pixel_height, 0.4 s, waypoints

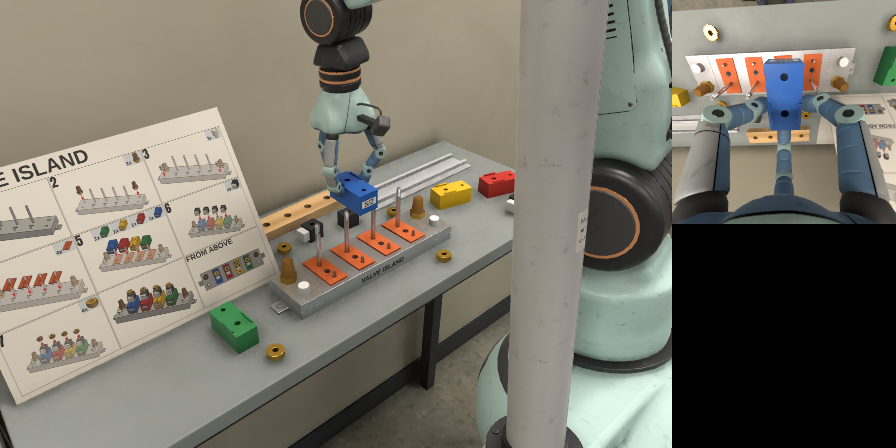R 3 410 773, 3 100 -1, -99 3 -11, 36, tips 0 -26 147, 25 14 147, -21 12 146. Base. Camera 586, -2 54 84, 100 3 0

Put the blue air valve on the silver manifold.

R314196161499495501486t500512495i486489493m510494496 B501500500
